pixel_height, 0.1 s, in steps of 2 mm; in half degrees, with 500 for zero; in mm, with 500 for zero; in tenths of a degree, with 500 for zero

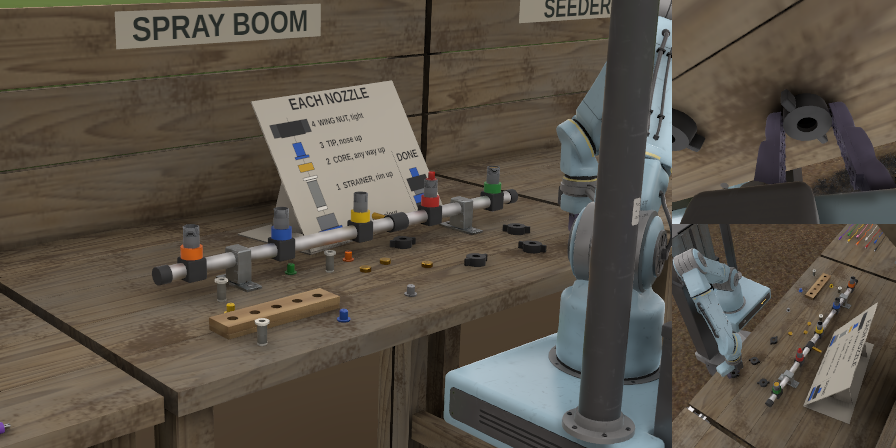R 460 538 1853, 1 100 0, 90 -1 43, 34. Base. Camera 1375, 0 27 96, 100 -1 0

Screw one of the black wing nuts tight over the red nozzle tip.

R574227428500500500490 B500500500
